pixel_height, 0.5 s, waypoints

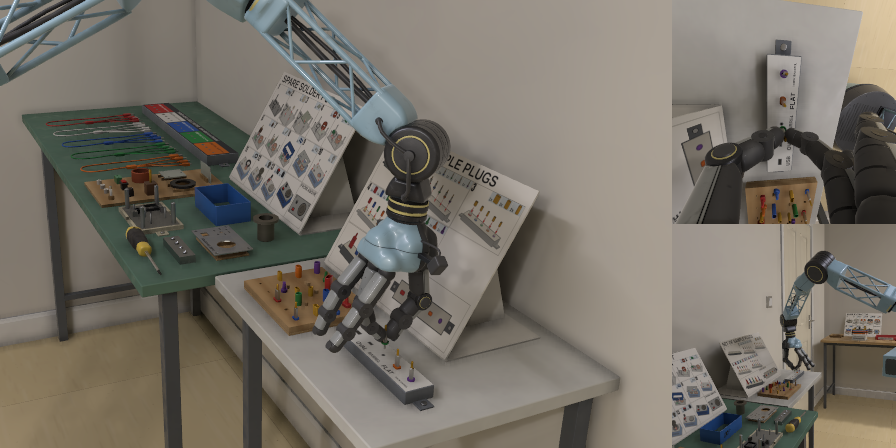R 97 606 1161, -11 99 -6, -88 -12 -45, 0, tips 0 -12 174, 30 104 173, 0 10 177, -30 96 176. Camera 676, 1 36 93, 100 -3 0

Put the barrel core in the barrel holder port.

R384332060499500501500t500535478i500504497m500448458r500500500
